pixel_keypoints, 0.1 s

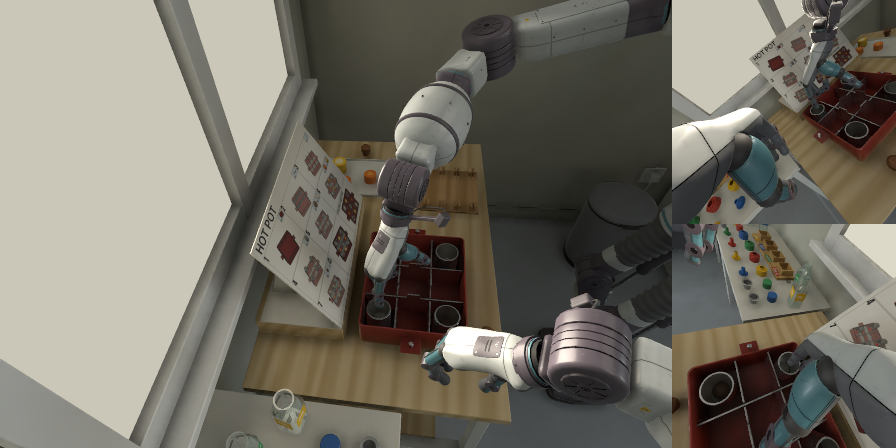R 147 130 954, 42 55 73, -74 67 -8, 85, tips 22 -14 152, 22 129 153, 8 54 93. L 218 255 708, 9 66 74, 91 26 -34, 44, tips 21 -26 153, 30 -90 155, 6 -90 154. Base. Camera 928, -9 -66 -74

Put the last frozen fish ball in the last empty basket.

R548556522583569520548618520t500501500i500501500m500500500 L640677501645736502610715499t500500500i500500500m500500500 B500500500
